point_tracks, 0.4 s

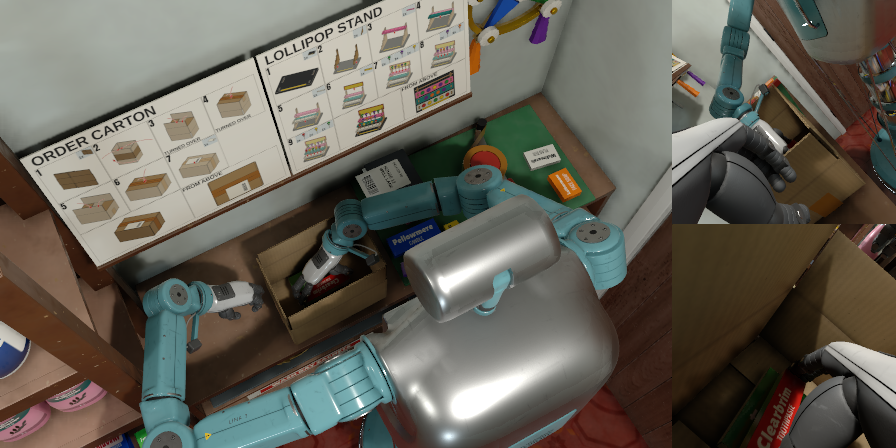R -26 144 1704, 14 47 87, -87 48 -13, 96, tips 15 -20 120, 21 113 121, 4 111 125. L -189 179 1517, 11 40 91, -87 48 -11, 24, tips 15 -27 124, 21 -66 125, 4 -66 125. Base. Camera 1648, -5 -43 -90
0: (315.8, 263.0, 1.600)
1: (345.4, 272.7, 1.712)
2: (302.3, 297.1, 1.697)
3: (0.015, -0.020, 0.120)
4: (0.021, 0.113, 0.121)
5: (0.004, 0.111, 0.125)
10: (230.2, 291.1, 1.408)
11: (234.8, 314.5, 1.515)
12: (253.5, 304.0, 1.520)
13: (0.015, -0.027, 0.124)
14: (0.021, -0.066, 0.125)
15: (0.004, -0.066, 0.125)
base: (0.000, 0.000, 0.000)

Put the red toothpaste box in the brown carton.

0: (318.8, 241.6, 1.517)
1: (351.3, 255.5, 1.625)
2: (302.8, 274.8, 1.619)
3: (0.016, 0.010, 0.127)
4: (0.020, 0.094, 0.127)
5: (0.004, 0.100, 0.126)
10: (230.2, 291.0, 1.408)
11: (234.8, 314.4, 1.515)
12: (253.5, 304.0, 1.520)
15: (0.004, -0.067, 0.125)
